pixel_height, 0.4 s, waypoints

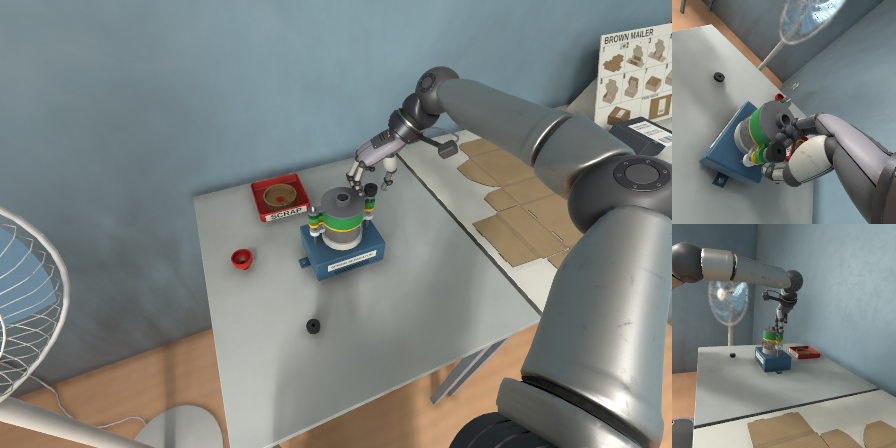R 70 406 466, 2 100 0, -99 2 -15, 33, tips 12 16 105, 20 62 105, 5 62 105, -8 34 55. Base. Head -22 48. Camera 581, 0 74 67, 100 0 0

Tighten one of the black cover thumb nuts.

R370187174500425501501t500499500i500500500m500500500r500500500 B500500500 E501500
